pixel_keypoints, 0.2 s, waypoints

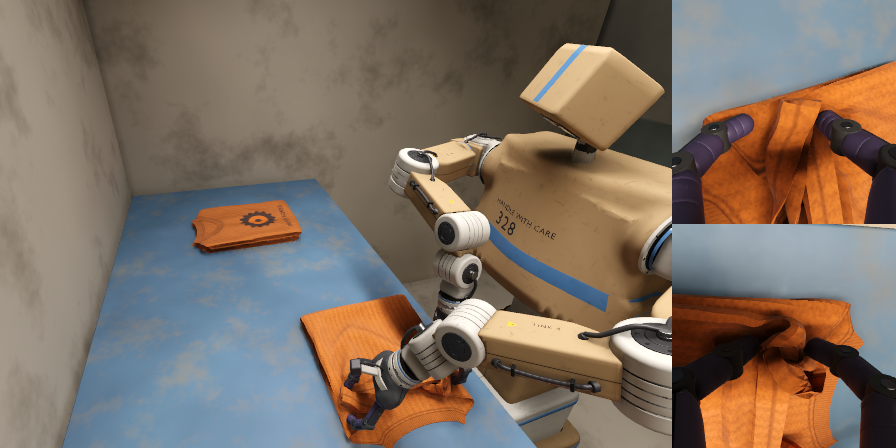R 232 304 766, 3 95 31, 34 29 -89, 33, tips 0 -26 146, 0 23 146. L 29 333 696, -53 61 58, -6 -72 70, 44, tips 0 31 146, 0 -30 147. Base. Camera 662, 4 -88 -47

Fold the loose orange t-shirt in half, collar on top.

R615640493606707486619728493t500500499i500500500 L553720494514735494518792483t500501500i500500500 B500501500
